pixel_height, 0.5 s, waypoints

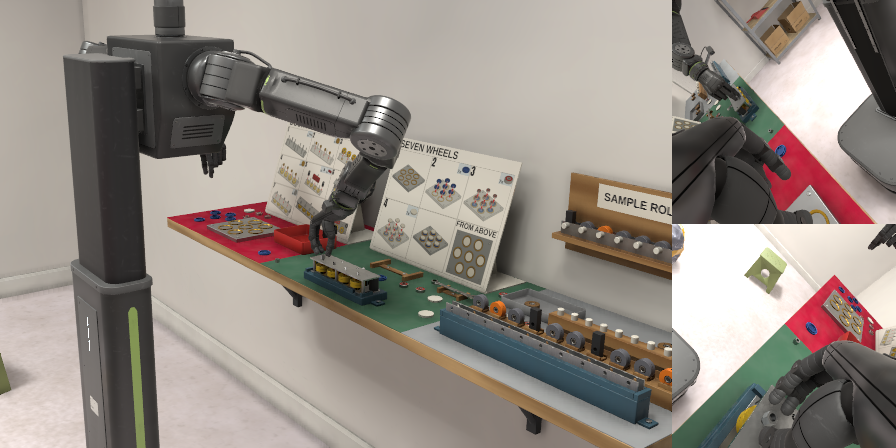R -25 562 1812, 2 100 -2, -66 3 75, 18, tips 13 24 104, 20 55 106, 5 54 105, -8 34 54, -18 33 49. L -344 460 2191, 0 100 0, -47 0 88, 18, tips 13 -18 104, 13 -61 106, 6 -37 62, -8 -34 55, -18 -33 50. Base. Camera 640, 0 27 96, 100 -1 0

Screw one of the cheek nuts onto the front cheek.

R322248081500353503501t500500500i500500500m500500500r500500500l500500500 L207171181500500500501t500500500i500500500m500500500r500500499l500500500 B500500500
